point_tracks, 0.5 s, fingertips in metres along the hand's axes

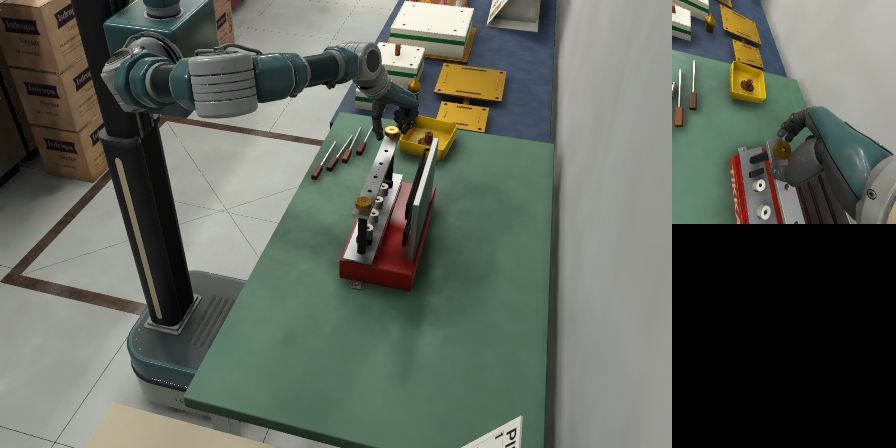R 122 -204 1360, 1 77 64, 84 -36 42, 43, tips 15 16 124, 24 74 125, 6 74 125, -10 40 62, -21 39 57. Base. Camera 918, 1 -76 -65
0: (393.7, 78.8, 1.283)
1: (379.2, 133.6, 1.347)
2: (402.2, 125.2, 1.373)
3 thumb: (0.015, 0.016, 0.124)
4 index: (0.024, 0.074, 0.125)
5 middle: (0.006, 0.074, 0.125)
6 ring: (-0.010, 0.040, 0.062)
7 little: (-0.021, 0.039, 0.057)
base: (0.000, 0.000, 0.000)

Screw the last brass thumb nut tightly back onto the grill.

0: (393.6, 77.8, 1.280)
1: (381.3, 131.9, 1.346)
2: (400.1, 125.0, 1.367)
3 thumb: (0.015, 0.024, 0.124)
4 index: (0.024, 0.070, 0.125)
5 middle: (0.006, 0.069, 0.125)
6 ring: (-0.010, 0.040, 0.065)
7 little: (-0.021, 0.039, 0.059)
